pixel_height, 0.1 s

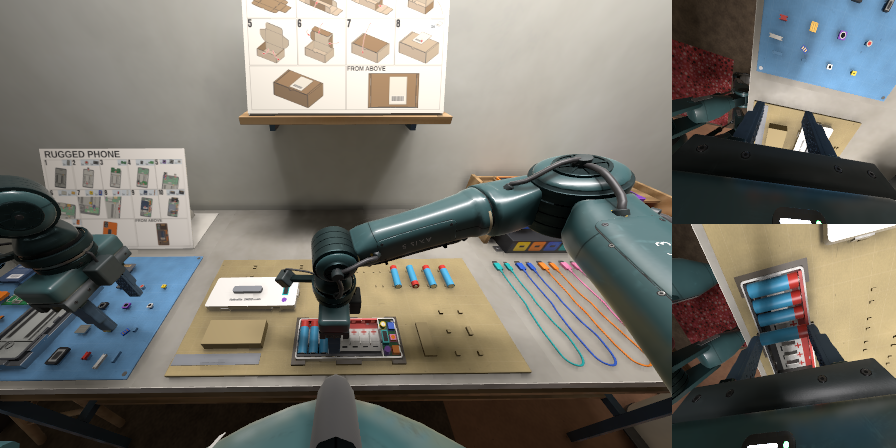R -4 435 223, 0 100 0, -1 0 100, 64. L -376 353 220, 0 100 0, -1 0 100, 53. Base. Head 0 38. Camera 493, 0 61 79, 100 0 0

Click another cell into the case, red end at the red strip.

R333327057500500500487 L119305140 E501500
